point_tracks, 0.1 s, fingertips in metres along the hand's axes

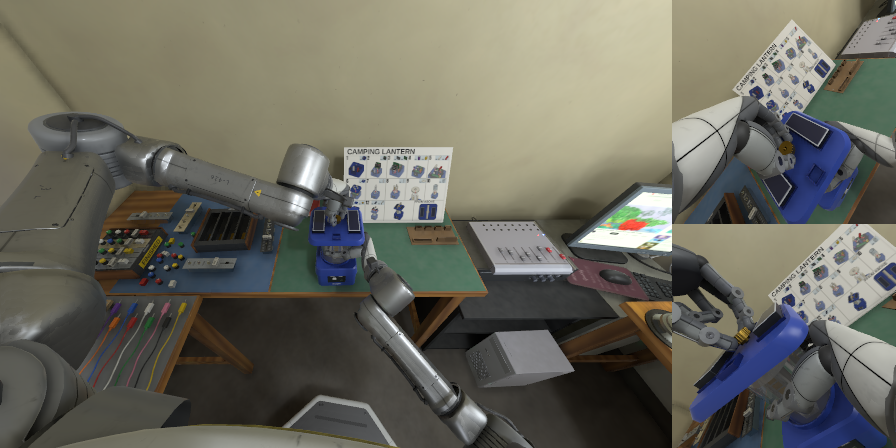R 0 47 673, -87 -15 47, 45 -64 62, 88, tips 10 -1 134, 25 103 136, 7 103 135, -11 104 131. L 1 -16 603, -2 70 72, -43 64 -63, 18, tips 16 -34 133, 25 -68 135, 7 -69 135, -11 -43 66. Base. Head 8 46. Camera 682, 0 -69 -72
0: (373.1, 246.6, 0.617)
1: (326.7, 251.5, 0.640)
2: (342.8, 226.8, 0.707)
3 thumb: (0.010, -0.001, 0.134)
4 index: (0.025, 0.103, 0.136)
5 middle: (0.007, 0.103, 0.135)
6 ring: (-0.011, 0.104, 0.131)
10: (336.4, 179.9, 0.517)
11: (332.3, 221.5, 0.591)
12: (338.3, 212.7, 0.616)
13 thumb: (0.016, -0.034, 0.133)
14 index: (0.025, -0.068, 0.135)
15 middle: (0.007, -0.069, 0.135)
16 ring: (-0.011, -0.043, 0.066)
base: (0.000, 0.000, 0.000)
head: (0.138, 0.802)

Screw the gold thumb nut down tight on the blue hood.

0: (373.0, 246.6, 0.617)
1: (327.8, 249.6, 0.644)
2: (341.7, 228.4, 0.702)
3 thumb: (0.009, 0.024, 0.135)
4 index: (0.024, 0.092, 0.137)
5 middle: (0.006, 0.096, 0.135)
6 ring: (-0.011, 0.099, 0.132)
10: (335.1, 179.9, 0.517)
11: (331.5, 218.6, 0.599)
12: (338.2, 215.1, 0.608)
13 thumb: (0.017, -0.048, 0.129)
14 index: (0.024, -0.062, 0.133)
15 middle: (0.006, -0.061, 0.132)
16 ring: (-0.011, -0.044, 0.062)
